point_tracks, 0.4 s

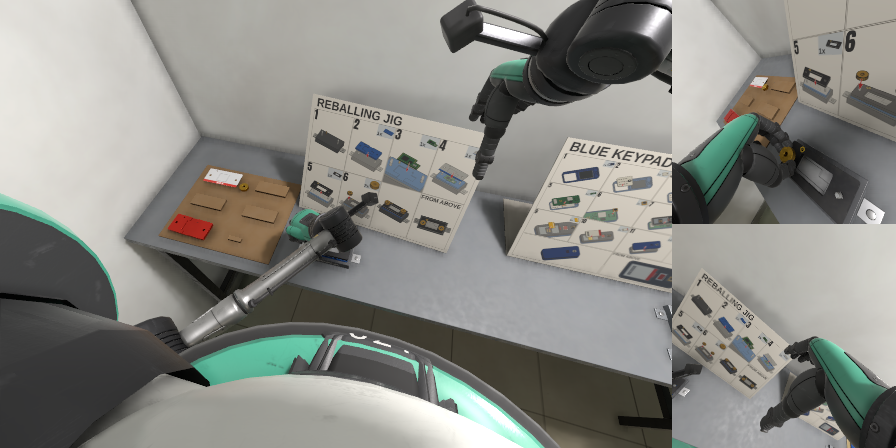R 203 -118 397, 0 53 85, 25 -82 51, 96, tips 15 -12 123, 21 106 124, 4 106 125, -13 107 122, -28 104 102. L -56 37 694, -1 52 85, 70 61 -37, 17, tips 16 -32 124, 24 -63 125, 6 -64 125, -10 -40 65, -22 -39 59. Base. Camera 665, 0 -53 -85
0: (528.3, 49.5, 0.295)
1: (479.2, 168.9, 0.367)
2: (478.3, 113.6, 0.426)
3: (0.015, -0.012, 0.123)
4: (0.021, 0.106, 0.124)
5: (0.004, 0.106, 0.125)
6: (-0.013, 0.107, 0.122)
7: (-0.028, 0.104, 0.102)
10: (309.1, 210.8, 0.592)
11: (317.4, 242.7, 0.688)
12: (307.3, 233.2, 0.701)
13: (0.016, -0.032, 0.124)
14: (0.024, -0.063, 0.125)
15: (0.006, -0.064, 0.125)
16: (-0.010, -0.040, 0.065)
17: (-0.022, -0.039, 0.059)
base: (0.000, 0.000, 0.000)

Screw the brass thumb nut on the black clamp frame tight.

0: (528.2, 49.5, 0.295)
1: (479.2, 168.9, 0.367)
2: (478.3, 113.6, 0.426)
10: (308.5, 210.5, 0.593)
11: (313.5, 241.2, 0.690)
12: (310.2, 234.5, 0.700)
13: (0.019, -0.064, 0.109)
14: (0.021, -0.044, 0.118)
15: (0.005, -0.045, 0.117)
16: (-0.010, -0.040, 0.061)
17: (-0.021, -0.040, 0.055)
